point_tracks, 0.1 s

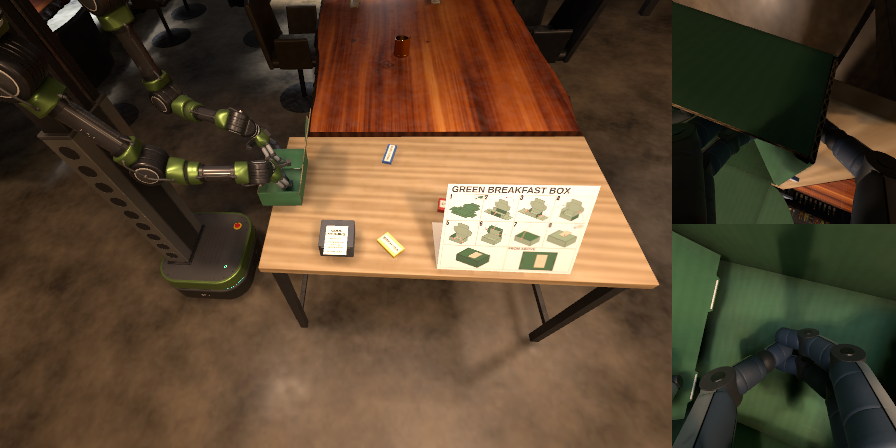R -198 -173 1349, 40 29 87, 32 84 -43, 0, tips 0 -2 143, 12 1 144, -12 -3 141. L -239 -284 1395, 59 63 50, 2 -63 78, 48, tips 0 33 146, 12 -36 147, -12 -29 146. Base. Camera 1817, -7 -56 -82
0: (270.8, 168.7, 1.245)
1: (286.6, 179.5, 1.354)
2: (287.9, 183.3, 1.345)
3: (0.000, -0.002, 0.143)
4: (0.012, 0.001, 0.144)
5: (-0.012, -0.003, 0.141)
10: (259.6, 135.4, 1.335)
11: (280.6, 153.2, 1.422)
12: (278.1, 160.7, 1.368)
13: (0.000, 0.033, 0.146)
14: (0.012, -0.036, 0.147)
15: (-0.012, -0.029, 0.146)
base: (0.000, 0.000, 0.000)

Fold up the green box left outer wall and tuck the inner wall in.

0: (270.2, 170.6, 1.256)
1: (285.7, 181.4, 1.365)
2: (286.9, 185.1, 1.356)
3: (0.000, 0.017, 0.132)
4: (0.012, -0.011, 0.137)
5: (-0.012, -0.014, 0.138)
10: (262.0, 137.4, 1.334)
11: (281.9, 154.1, 1.426)
12: (279.8, 162.2, 1.384)
13: (0.000, 0.027, 0.144)
14: (0.012, -0.032, 0.146)
15: (-0.012, -0.026, 0.146)
